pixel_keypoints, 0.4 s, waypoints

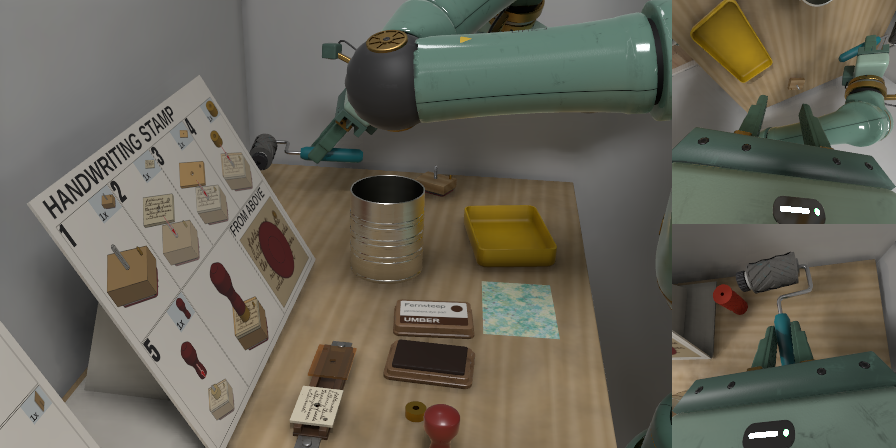R -28 -115 1270, -63 68 37, 5 -44 90, 21. L 204 -184 1095, -9 60 79, -72 -59 36, 45. Base. Camera 1361, -1 -90 -43

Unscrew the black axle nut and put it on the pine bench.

R565310492507392480509393467 L663182506637278507662317492 B500500500
